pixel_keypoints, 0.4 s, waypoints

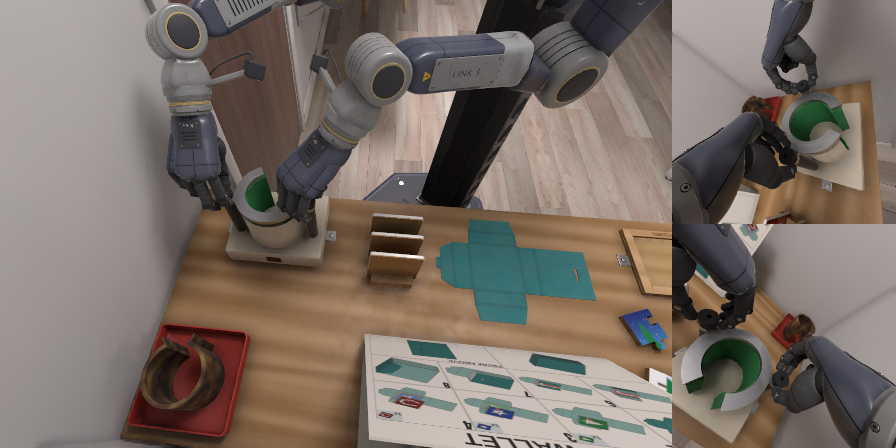R -194 -57 582, 3 50 86, 3 86 -50, 24, tips 15 28 124, 24 66 125, 6 67 125, -10 40 66, -22 39 59. L -49 -44 572, 2 50 87, 85 -46 25, 24, tips 15 -27 124, 21 -67 125, 4 -66 125, -12 -66 122, -28 -68 109. Base. Camera 640, -2 -50 -86

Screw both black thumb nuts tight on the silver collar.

R361378497392443488383458509t504529489i498485495m499485493r500500496l501500497 L462386500478460489463459511t502478493i499511497m501505498r500503500l500504500 B500500500
